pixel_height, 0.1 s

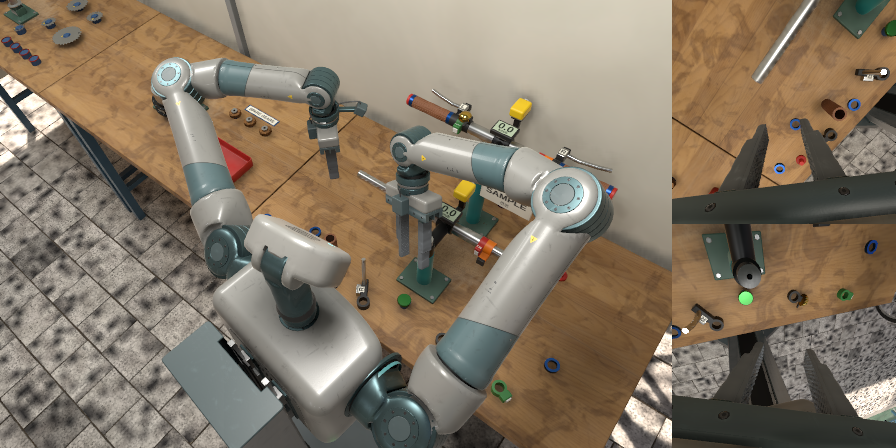R 80 1012 607, 0 90 -44, 59 -36 -73, 55. L -102 1022 894, 1 100 0, 10 0 -100, 44. Base. Camera 1279, -8 82 57, 100 9 0

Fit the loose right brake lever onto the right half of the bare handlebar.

R393261241505477505500 B500500500
